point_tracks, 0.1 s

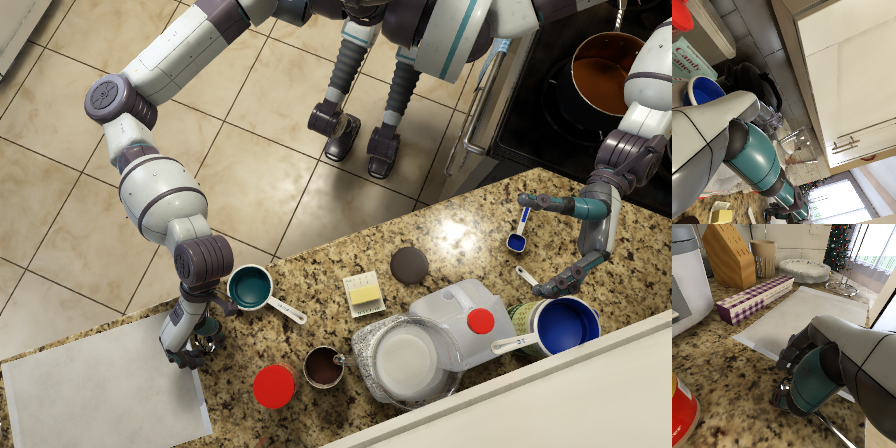R -272 265 1035, 24 57 79, -84 53 -12, 31, tips 21 32 153, 33 83 155, 9 84 154. L 319 31 774, -97 17 -20, -19 -98 11, 119, tips 21 14 152, 30 -130 154, 6 -130 154. Camera 1101, 0 -22 -98
0: (177.8, 325.9, 0.941)
1: (216.5, 342.1, 1.038)
2: (195.4, 355.6, 1.032)
3: (0.021, 0.032, 0.153)
4: (0.033, 0.083, 0.155)
5: (0.009, 0.084, 0.154)
10: (603.1, 230.0, 0.798)
11: (527.4, 200.1, 0.782)
12: (548.3, 286.6, 0.766)
13: (0.021, 0.014, 0.152)
14: (0.030, -0.130, 0.154)
15: (0.006, -0.130, 0.154)

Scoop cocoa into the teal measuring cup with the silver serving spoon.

0: (173.2, 328.8, 0.928)
1: (214.8, 343.6, 1.025)
2: (192.2, 358.2, 1.020)
3: (0.020, 0.031, 0.153)
4: (0.033, 0.084, 0.155)
5: (0.010, 0.085, 0.154)
10: (603.0, 230.0, 0.798)
11: (527.3, 200.1, 0.782)
12: (548.2, 286.6, 0.766)
